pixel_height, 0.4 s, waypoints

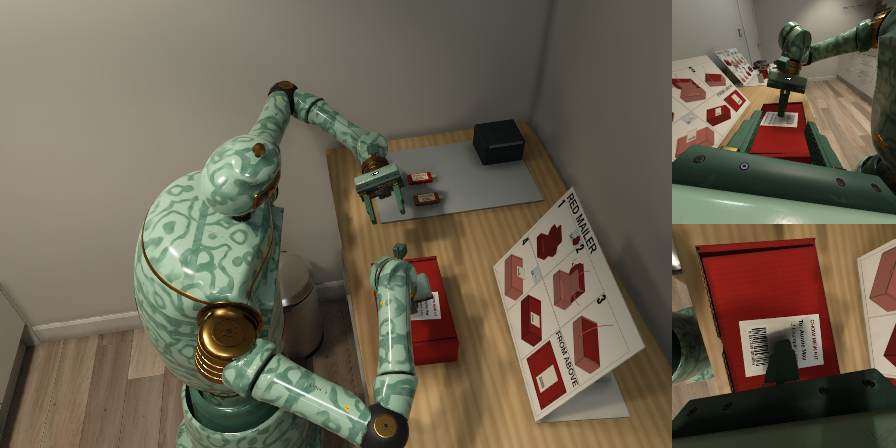R 82 1127 846, 22 90 37, 96 -27 8, 0. L 38 1022 1034, 14 16 -98, -95 31 -9, 60. Base. Camera 1225, -6 71 70, 100 8 0

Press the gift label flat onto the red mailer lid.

R411303098500500500501 L384201216500501500500 B500500500
